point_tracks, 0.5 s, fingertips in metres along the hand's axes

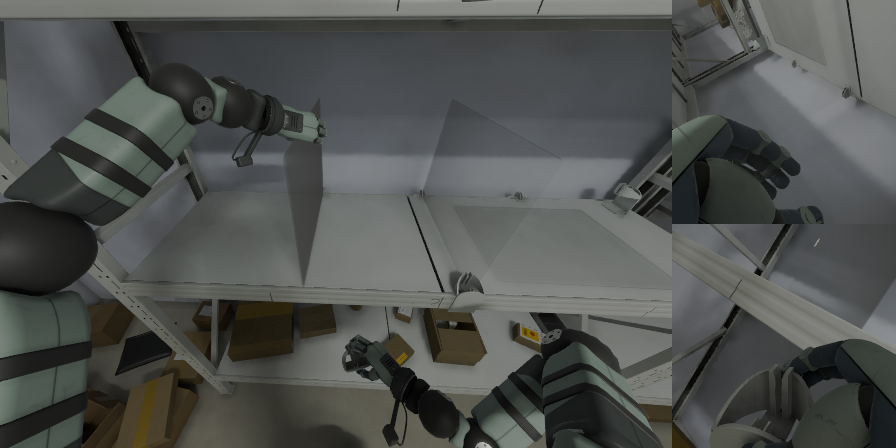R 48 338 563, -57 39 72, -34 -91 22, 46, tips 12 10 104, 20 69 105, 5 67 105, -9 36 46. L -65 -199 519, 4 -20 98, -99 -10 2, 26, tips 12 -19 104, 17 -58 105, 3 -57 105, -10 -57 102. Base. Head -6 39. Camera 1547, 0 -77 -63
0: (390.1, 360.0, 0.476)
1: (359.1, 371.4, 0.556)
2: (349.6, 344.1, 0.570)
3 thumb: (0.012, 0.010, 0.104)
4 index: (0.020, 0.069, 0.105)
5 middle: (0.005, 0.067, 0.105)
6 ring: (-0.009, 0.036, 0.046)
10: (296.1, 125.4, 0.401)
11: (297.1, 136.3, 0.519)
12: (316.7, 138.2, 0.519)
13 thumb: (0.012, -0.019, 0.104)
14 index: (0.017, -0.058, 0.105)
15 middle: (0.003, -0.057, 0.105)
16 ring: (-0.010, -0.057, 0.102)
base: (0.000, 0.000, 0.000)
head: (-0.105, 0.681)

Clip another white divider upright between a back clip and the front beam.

0: (368.3, 343.1, 0.472)
1: (333.9, 349.0, 0.552)
2: (329.9, 327.3, 0.562)
3 thumb: (0.016, 0.046, 0.093)
4 index: (0.018, 0.050, 0.102)
5 middle: (0.004, 0.048, 0.099)
10: (283.7, 139.0, 0.340)
11: (288.5, 147.5, 0.457)
12: (309.9, 149.6, 0.457)
13 thumb: (0.012, -0.021, 0.104)
head: (-0.103, 0.681)
